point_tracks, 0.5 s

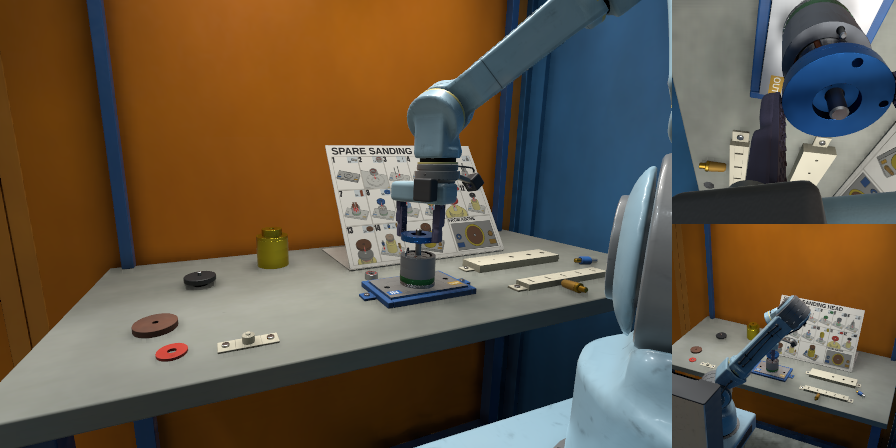R 163 18 567, 0 98 18, -69 -13 72, 59. Camera 229, -1 -98 -18
0: (436.6, 160.5, 0.545)
1: (455.1, 237.6, 0.539)
2: (412.8, 230.4, 0.595)

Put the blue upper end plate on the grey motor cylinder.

0: (436.2, 168.7, 0.548)
1: (451.7, 245.0, 0.545)
2: (414.8, 238.0, 0.594)
